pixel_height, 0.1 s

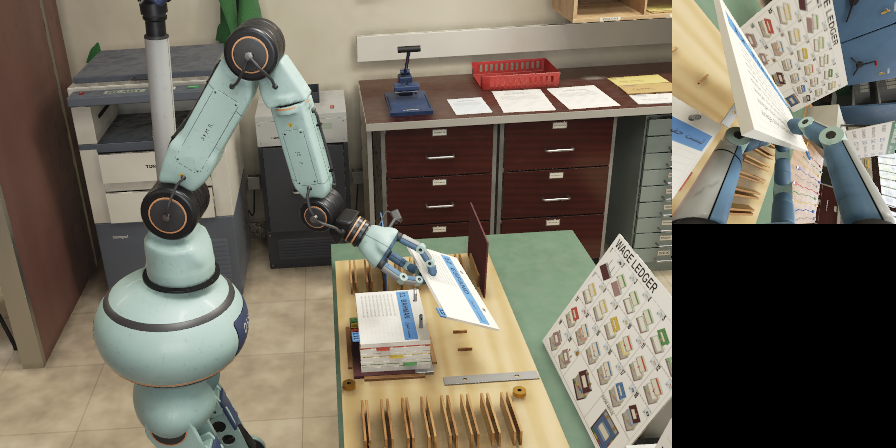R 140 807 1410, 82 50 -28, 5 -55 -84, 1, tips 0 -7 146, 10 6 147, -6 1 145. Base. Camera 1058, -2 44 90, 100 5 0

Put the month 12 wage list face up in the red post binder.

R420272237493510486522t500521486i470482476m526487479 B500500500
